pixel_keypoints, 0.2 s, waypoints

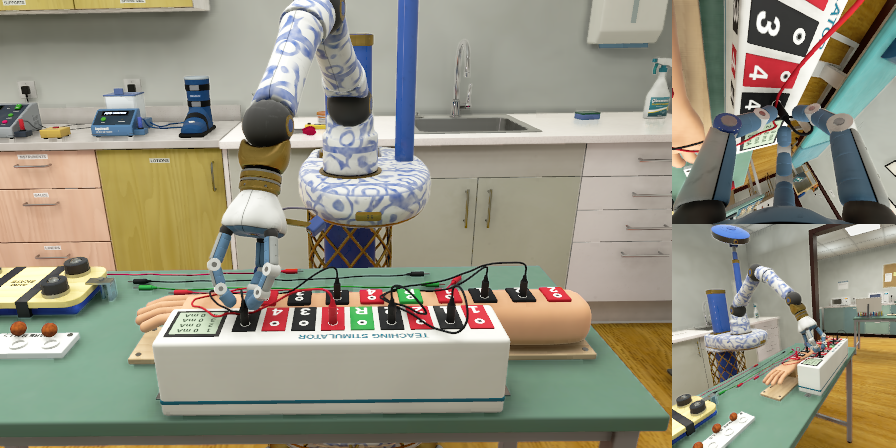R -126 102 720, -10 98 -16, -22 -18 -96, 21, tips 0 -17 147, 16 10 147, -16 10 147. Base. Camera 1297, -2 -94 -34

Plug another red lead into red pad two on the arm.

R420482499413609496403608502t500499500i500499500m501500500 B500500500
